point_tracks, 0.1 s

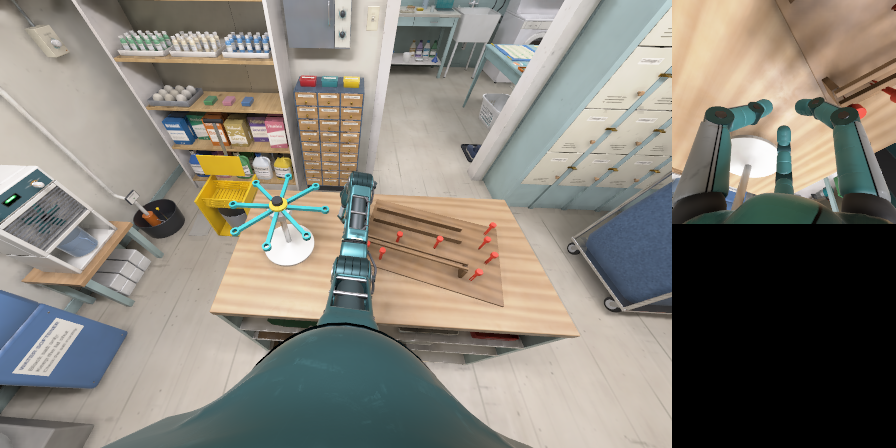R 61 -25 861, 0 62 78, 11 78 -62, 32, tips 0 -25 153, 21 12 153, -21 12 152. Base. Head 3 52. Camera 1561, 0 -62 -79
0: (352.7, 193.8, 0.767)
1: (349.7, 211.3, 0.877)
2: (351.8, 221.7, 0.845)
3: (0.000, -0.025, 0.153)
4: (0.021, 0.012, 0.153)
5: (-0.021, 0.012, 0.152)
base: (0.000, 0.000, 0.000)
head: (0.059, 0.905)

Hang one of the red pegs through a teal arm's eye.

0: (360.1, 194.7, 0.762)
1: (356.2, 212.2, 0.872)
2: (358.5, 222.7, 0.839)
5: (-0.022, 0.012, 0.153)
head: (0.058, 0.905)
